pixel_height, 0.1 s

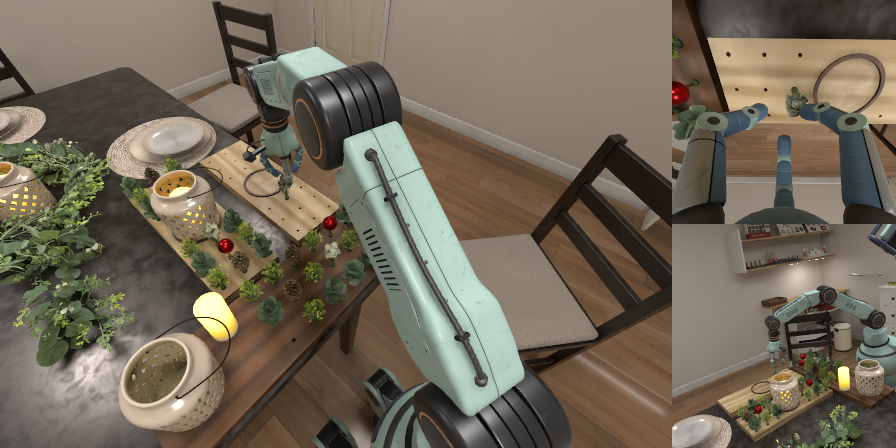R -133 539 631, 3 100 4, -31 -3 95, 42, tips 0 -29 146, 25 15 146, -25 15 146. Base. Head -42 50. Camera 676, 0 76 64, 100 0 0

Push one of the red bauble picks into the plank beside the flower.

R295178147500512499503t500499500i502501500m498501500 B500500500
